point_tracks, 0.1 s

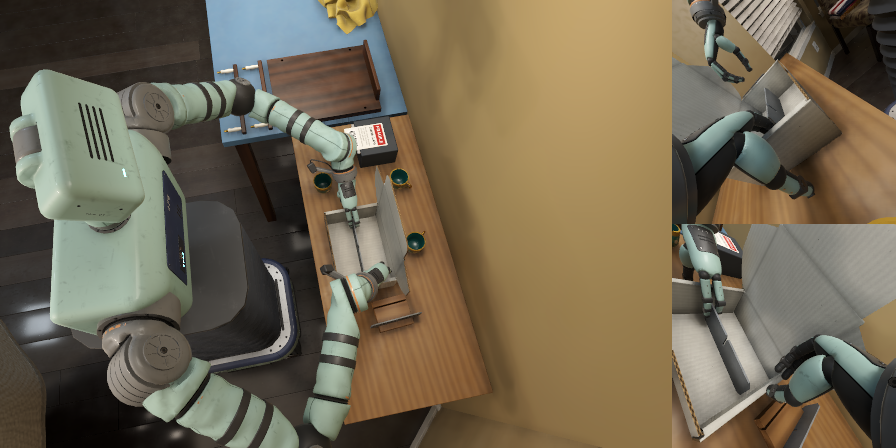R 88 133 1028, -5 29 95, 82 -54 21, 18, tips 12 24 104, 18 55 105, 3 54 105. L 32 -33 1176, 3 42 91, -34 -85 41, 70, tips 13 2 105, 18 -81 106, 3 -81 105. Base. Camera 1127, 0 -35 -94
0: (378.4, 267.7, 0.913)
1: (364.7, 281.4, 1.024)
2: (377.1, 272.6, 1.032)
3: (0.012, 0.024, 0.104)
4: (0.018, 0.055, 0.105)
5: (0.003, 0.054, 0.105)
10: (346.3, 190.0, 1.067)
11: (340.9, 197.9, 1.194)
12: (352.1, 224.8, 1.157)
13: (0.013, 0.002, 0.105)
14: (0.018, -0.081, 0.106)
15: (0.003, -0.081, 0.105)
base: (0.000, 0.000, 0.000)

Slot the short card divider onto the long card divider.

0: (381.8, 271.7, 0.910)
1: (367.1, 287.1, 1.018)
2: (378.0, 276.6, 1.029)
3: (0.013, 0.024, 0.104)
15: (0.004, -0.081, 0.105)
